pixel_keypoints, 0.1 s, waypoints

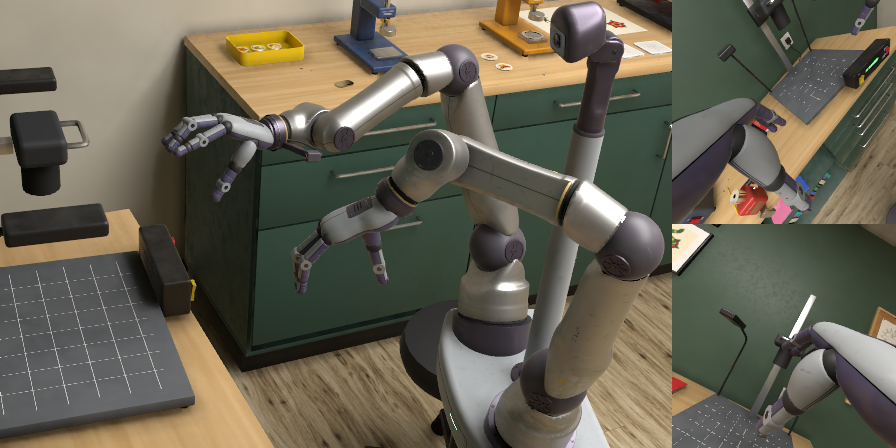R -234 -89 1830, -68 71 -18, -45 -60 -66, 106, tips 16 -12 136, 28 115 137, 5 116 138, -18 116 134. L 8 79 1649, -8 86 51, 99 2 12, 106, tips 17 12 136, 28 -115 137, 6 -116 138, -18 -116 134. Camera 2094, 8 -86 -51

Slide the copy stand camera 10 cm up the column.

R399371493353467488325383490t500500500i500500500m500500500r500500500 L511475500545577500464575500
